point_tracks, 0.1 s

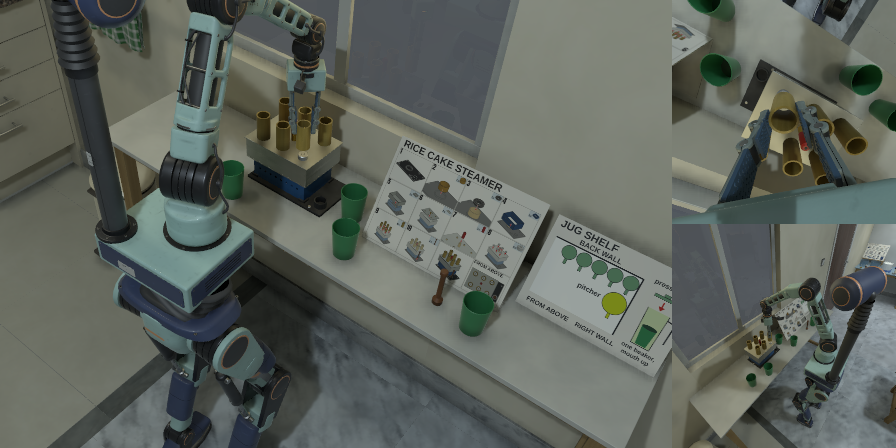R -86 -263 1796, -7 73 68, -99 3 -13, 37. Base. Camera 1308, 6 -72 -69
0: (304.4, 85.0, 1.713)
1: (313.5, 123.9, 1.799)
2: (292.1, 124.2, 1.792)
base: (0.000, 0.000, 0.000)

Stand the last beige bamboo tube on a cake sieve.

0: (304.4, 88.0, 1.720)
1: (306.4, 126.8, 1.803)
2: (298.9, 126.9, 1.800)
